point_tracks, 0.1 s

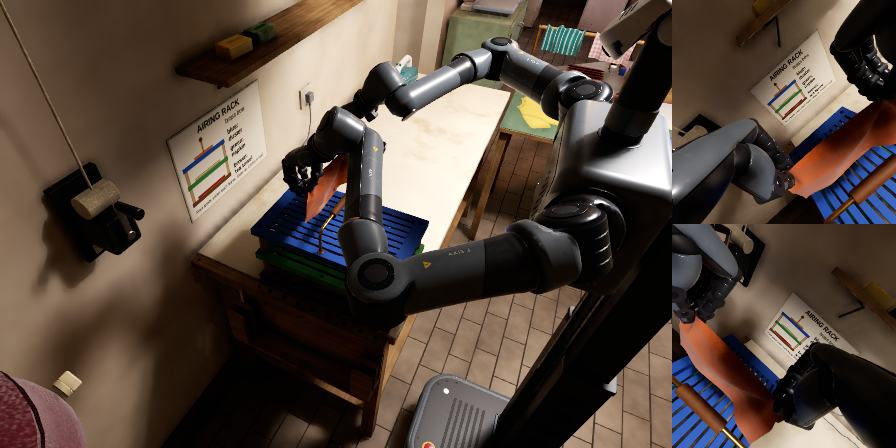R 9 -198 1120, 1 73 69, -94 -23 25, 0, tips 16 36 122, 24 48 124, 6 46 124, -13 48 121. L -70 -92 1010, 1 73 69, 84 37 -40, 0, tips 17 -37 123, 24 -49 124, 6 -47 125, -13 -47 121. Base. Camera 1885, 0 -72 -69
0: (338.6, 106.1, 1.038)
1: (342.2, 148.5, 1.117)
2: (335.0, 147.1, 1.122)
3: (0.016, 0.036, 0.122)
4: (0.024, 0.048, 0.124)
5: (0.006, 0.046, 0.124)
6: (-0.013, 0.048, 0.121)
10: (302.4, 140.9, 0.928)
11: (308.8, 185.7, 1.006)
12: (302.0, 182.9, 1.014)
13: (0.017, -0.037, 0.123)
14: (0.024, -0.049, 0.124)
15: (0.006, -0.047, 0.125)
16: (-0.013, -0.047, 0.121)
base: (0.000, 0.000, 0.000)

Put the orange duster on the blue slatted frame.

0: (338.8, 110.9, 1.051)
1: (342.8, 152.7, 1.130)
2: (335.7, 151.3, 1.135)
3: (0.021, 0.060, 0.112)
4: (0.022, 0.032, 0.116)
5: (0.006, 0.040, 0.120)
6: (-0.012, 0.048, 0.121)
10: (302.8, 145.8, 0.941)
11: (309.5, 189.9, 1.019)
12: (302.7, 187.1, 1.027)
13: (0.021, -0.063, 0.111)
14: (0.023, -0.031, 0.116)
15: (0.006, -0.040, 0.120)
16: (-0.012, -0.047, 0.121)
